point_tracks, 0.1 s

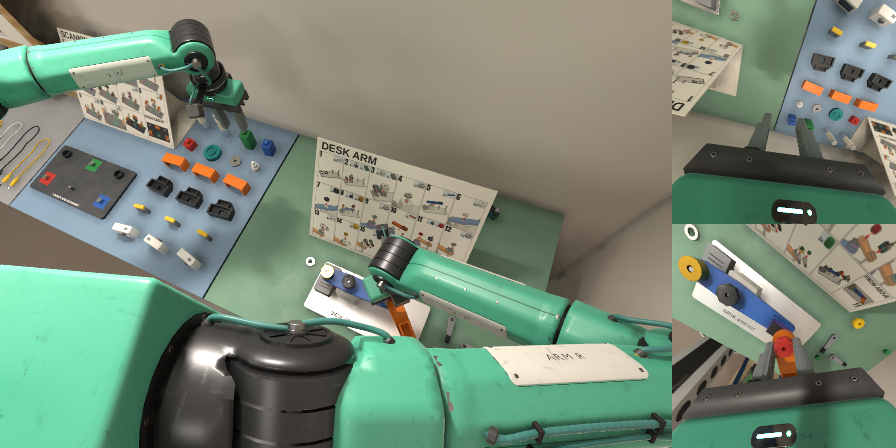R 123 154 809, 11 43 90, 93 -37 6, 26. L -235 -230 856, 11 42 90, -95 -23 22, 37. Base. Camera 968, -11 -42 -90
0: (392.8, 277.3, 0.701)
1: (381.5, 297.4, 0.808)
2: (400.9, 289.5, 0.811)
10: (212.0, 83.6, 0.748)
11: (222.4, 121.1, 0.863)
12: (244.1, 125.2, 0.850)
base: (0.000, 0.000, 0.000)

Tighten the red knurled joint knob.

0: (391.8, 276.6, 0.702)
1: (386.0, 292.5, 0.811)
2: (395.3, 293.4, 0.808)
10: (211.9, 83.5, 0.748)
11: (222.3, 121.0, 0.863)
12: (244.0, 125.2, 0.850)
